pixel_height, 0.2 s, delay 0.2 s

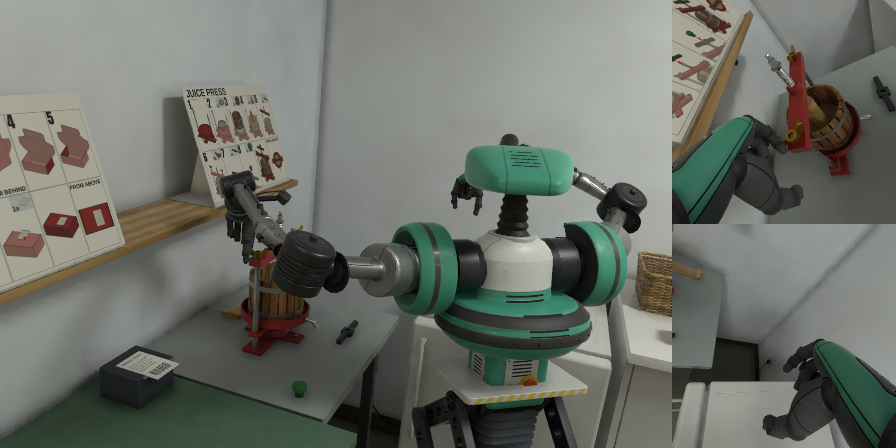R 409 407 1650, 1 100 0, -61 0 79, 41, tips 15 8 124, 15 85 125, 7 44 74, -10 40 66, -22 39 60. L -180 485 1345, 0 100 0, 2 0 -100, 29, tips 15 -15 124, 15 -75 125, 6 -44 74, -10 -40 66, -21 -39 60. Base. Camera 775, 2 28 96, 100 -7 0

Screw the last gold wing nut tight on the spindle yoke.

R464207368500500500499t500500500i500499500m500500500r500500499l500500500 L249250290500500500502i498495501m500500500r500500500l500500500 B500500500
